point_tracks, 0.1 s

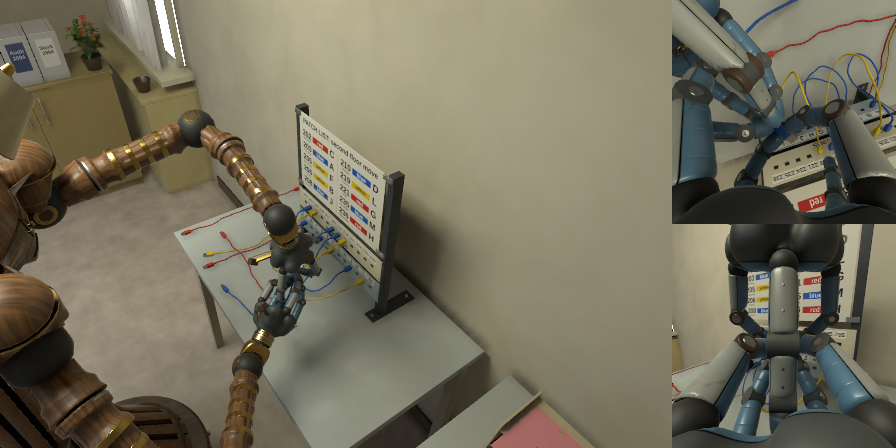R -123 163 1373, 41 -79 46, 72 59 37, 3, tips 0 -10 177, 12 0 177, 1 13 178, -12 0 178. L -109 143 1393, 11 54 83, -90 -29 31, 9, tips 0 14 161, 116 0 177, 0 -15 161, -116 1 177. Base. Camera 2049, 2 -76 -65
0: (274.6, 313.9, 1.318)
1: (290.6, 276.0, 1.369)
2: (296.4, 280.3, 1.378)
3: (0.000, -0.010, 0.177)
4: (0.012, 0.000, 0.177)
5: (0.001, 0.013, 0.178)
6: (-0.012, 0.000, 0.178)
10: (290.9, 250.9, 1.293)
11: (294.2, 269.0, 1.397)
12: (302.8, 272.2, 1.388)
13: (0.000, 0.014, 0.161)
14: (0.116, 0.000, 0.177)
15: (0.000, -0.015, 0.161)
16: (-0.116, 0.001, 0.177)
base: (0.000, 0.000, 0.000)

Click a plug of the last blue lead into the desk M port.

0: (274.8, 313.5, 1.319)
1: (291.1, 275.9, 1.370)
2: (296.2, 279.6, 1.377)
3: (0.000, -0.005, 0.174)
4: (0.002, 0.000, 0.172)
5: (0.000, 0.001, 0.171)
6: (0.001, 0.000, 0.171)
10: (292.3, 248.6, 1.297)
11: (295.3, 270.0, 1.395)
12: (301.2, 272.2, 1.389)
13: (0.000, 0.007, 0.156)
15: (0.000, -0.002, 0.153)
16: (-0.116, 0.000, 0.177)
